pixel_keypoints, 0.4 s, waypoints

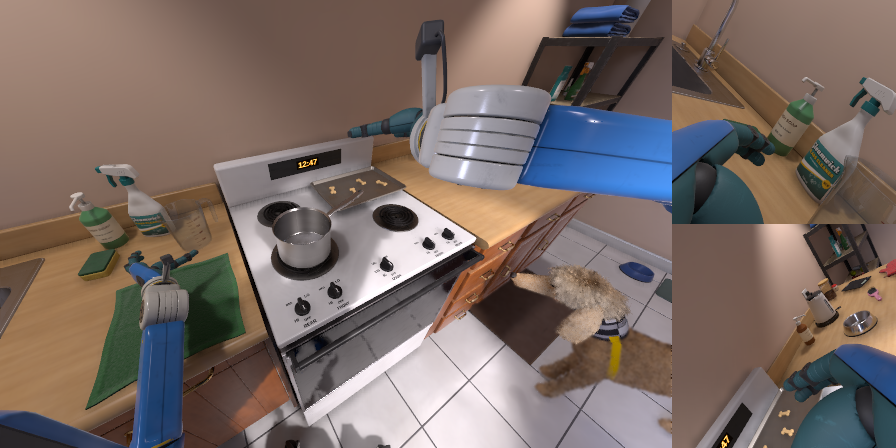R 75 -162 384, -64 -23 73, 76 -32 56, 96, tips 15 -12 123, 21 106 124, 4 106 125. L -462 79 616, -7 -42 91, 100 -4 6, 96, tips 15 26 115, 21 -120 115, 4 -120 117. Base. Camera 557, 0 -78 -63

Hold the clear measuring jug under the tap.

R613347501 L315583566360540561317548546t500500500i500500500m500500500
